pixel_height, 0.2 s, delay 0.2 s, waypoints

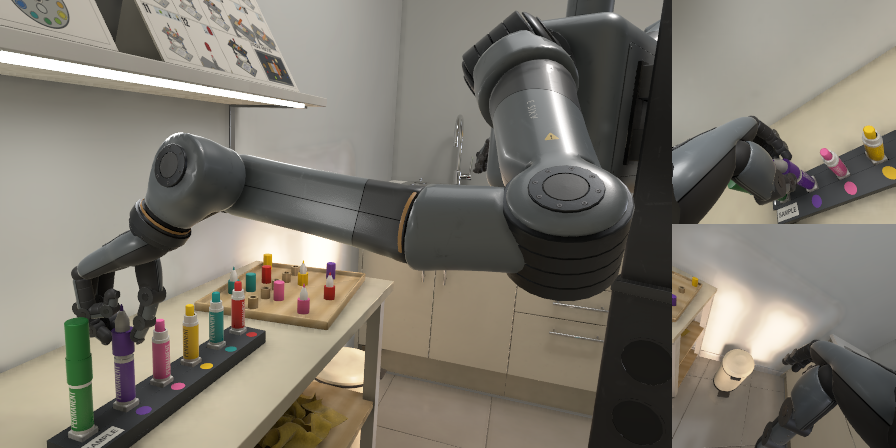R 445 76 1306, 0 100 0, -70 0 71, 96, tips 17 -13 122, 29 106 123, 6 107 125, -18 107 121. L -242 239 536, 0 100 0, 98 0 -20, 17, tips 17 -31 123, 25 -65 124, 6 -64 124, -13 -40 64. Base. Camera 358, 1 18 98, 100 -4 0

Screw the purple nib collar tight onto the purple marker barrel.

R497169282499499500500 L124330118500590499486t501486496i500506498m500508497r500500495 B500500500
